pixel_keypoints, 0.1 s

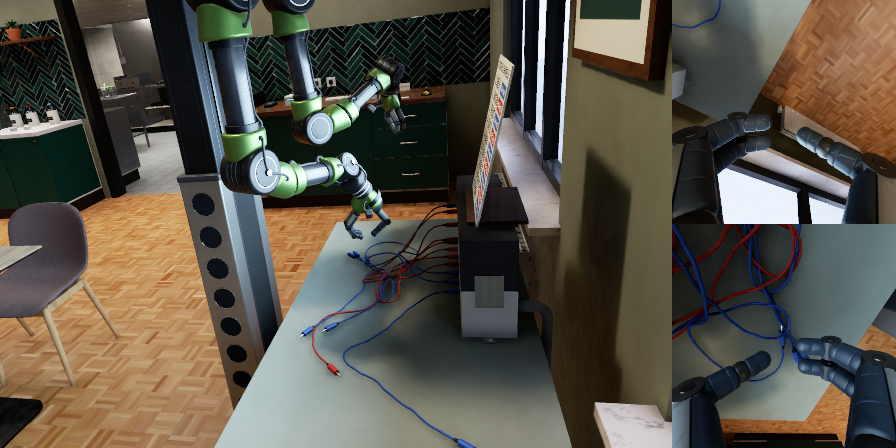R 92 38 1471, 3 88 47, -99 9 -10, 25, tips 0 -22 130, 12 20 131, -12 21 131. L 217 -326 1757, 27 89 37, -26 -30 92, 24, tips 0 21 130, 12 -20 130, -12 -20 130. Base. Camera 679, -11 -93 -36

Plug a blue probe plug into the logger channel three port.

R520472544524523543514527536t500500500i500500500m500501500 L552313500556361503563364497t500500500i500501500m500500500 B500500500
